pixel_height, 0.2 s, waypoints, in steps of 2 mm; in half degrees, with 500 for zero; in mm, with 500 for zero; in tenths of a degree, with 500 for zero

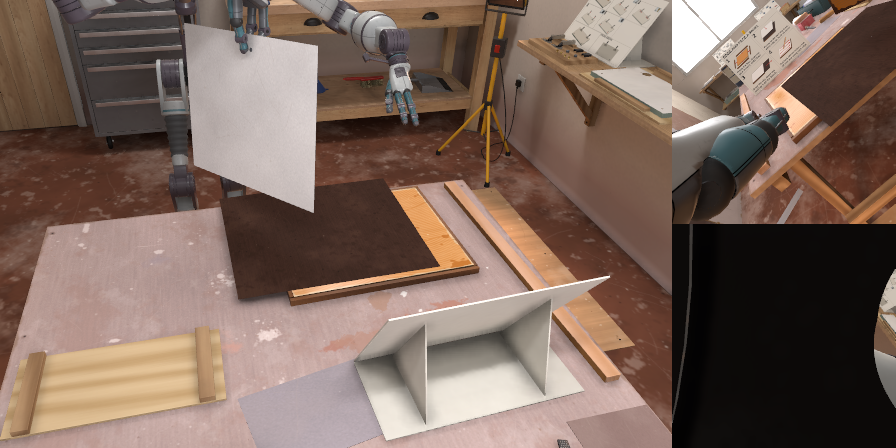R -208 451 1396, -7 99 -14, 54 15 83, 0, tips 22 49 152, 30 65 153, 4 62 153. L 228 793 1743, 14 98 -12, -14 14 98, 35, tips 72 -128 92, 37 -177 119, 7 -189 126. Base. Camera 1678, 1 57 82, 100 -2 0

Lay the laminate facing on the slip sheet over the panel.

R258045611491477505500t500526489i499484492m502490494 L400116443500500500499t500500500m500500500 B500500500
